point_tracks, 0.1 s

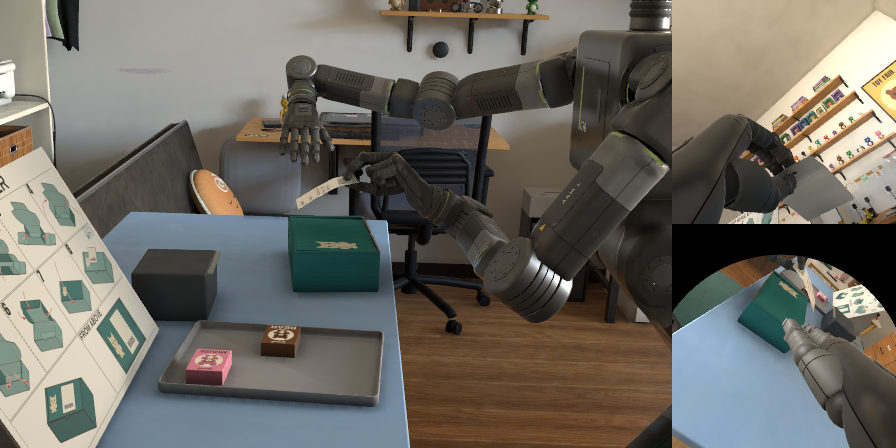R -57 -116 1730, -2 99 11, 6 11 -99, 30, tips 56 103 74, 26 144 97, 5 153 102, -17 145 97, -40 123 85. L 25 -75 1443, -98 17 -5, 15 95 29, 0, tips 15 -44 123, 23 -56 124, 6 -57 124, -10 -43 56, -22 -42 51. Base. Camera 1341, 3 -96 -27
0: (308.7, 109.2, 1.717)
1: (307.5, 166.7, 1.755)
2: (308.1, 167.8, 1.705)
3: (0.056, 0.103, 0.074)
4: (0.026, 0.144, 0.097)
5: (0.005, 0.153, 0.102)
6: (-0.017, 0.145, 0.097)
7: (-0.040, 0.123, 0.085)
10: (417.1, 168.4, 1.449)
11: (350.4, 185.4, 1.446)
12: (348.8, 174.4, 1.441)
13: (0.015, -0.044, 0.123)
14: (0.023, -0.056, 0.124)
15: (0.006, -0.057, 0.124)
16: (-0.010, -0.043, 0.056)
17: (-0.022, -0.042, 0.051)
base: (0.000, 0.000, 0.000)

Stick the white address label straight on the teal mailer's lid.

0: (308.8, 109.3, 1.717)
1: (307.6, 166.7, 1.755)
2: (308.2, 167.8, 1.706)
6: (-0.018, 0.144, 0.097)
10: (416.6, 168.7, 1.450)
11: (350.0, 185.8, 1.447)
12: (348.3, 174.8, 1.441)
13: (0.015, -0.049, 0.122)
14: (0.023, -0.053, 0.123)
15: (0.005, -0.054, 0.122)
17: (-0.021, -0.042, 0.051)
